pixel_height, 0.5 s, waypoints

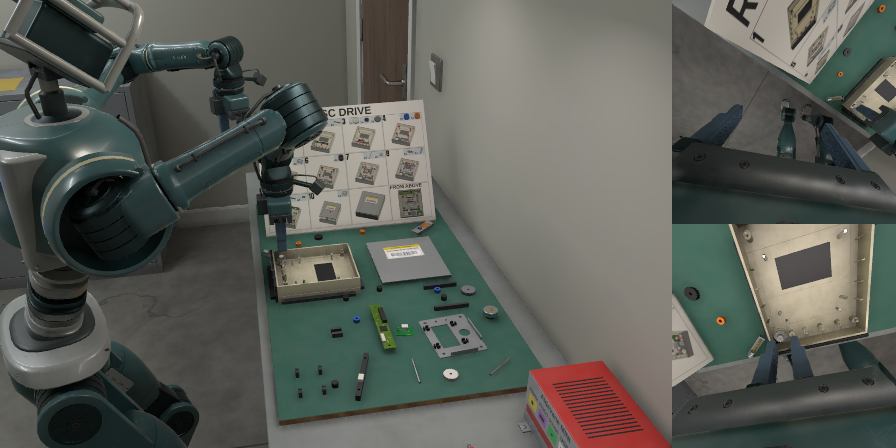R -139 680 1206, 0 100 0, 14 0 -99, 19. L -250 525 1407, 0 100 -1, 49 0 -87, 110. Base. Camera 762, -2 47 88, 100 3 0

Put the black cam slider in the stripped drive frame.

R282243086500551500500 L234142237 B500500500
